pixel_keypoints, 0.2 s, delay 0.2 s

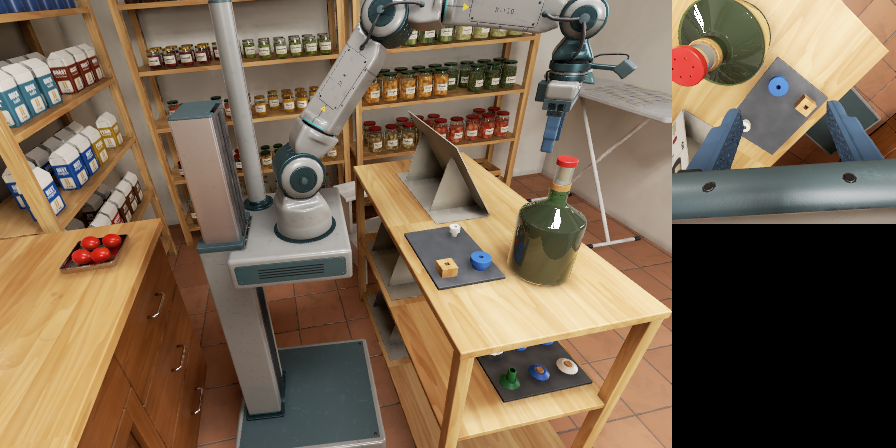R 443 -173 777, 5 85 53, -58 46 -68, 70. Base. Camera 1488, -6 -85 -53

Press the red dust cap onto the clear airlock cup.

done
